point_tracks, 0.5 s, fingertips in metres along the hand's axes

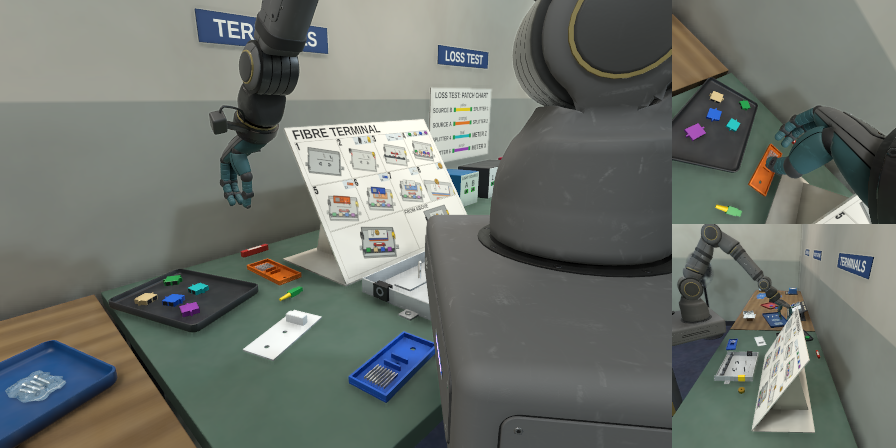R -155 -40 621, 5 96 27, -64 -18 75, 24, tips 12 21 104, 20 58 105, 5 57 105. Base. Camera 292, -5 -96 -27
0: (230.8, 123.0, 0.588)
1: (246.2, 200.6, 0.605)
2: (234.0, 197.0, 0.638)
3 thumb: (0.012, 0.021, 0.104)
4 index: (0.020, 0.058, 0.105)
5 middle: (0.005, 0.057, 0.105)
base: (0.000, 0.000, 0.000)

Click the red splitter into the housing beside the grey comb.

0: (219.1, 152.3, 0.680)
1: (239.5, 216.9, 0.707)
2: (230.2, 212.3, 0.741)
3 thumb: (0.013, 0.021, 0.104)
